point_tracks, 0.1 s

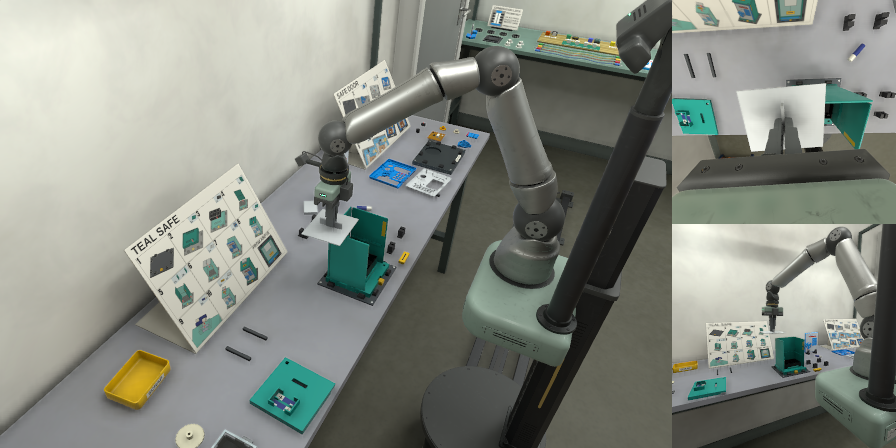R -11 -9 1240, -5 81 59, 41 -52 75, 3. Camera 989, 3 -79 -61
0: (332.5, 177.7, 1.169)
1: (328.4, 221.9, 1.232)
2: (332.2, 217.2, 1.249)

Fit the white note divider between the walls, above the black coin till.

0: (349.7, 169.2, 1.191)
1: (345.3, 212.4, 1.256)
2: (348.7, 208.3, 1.271)
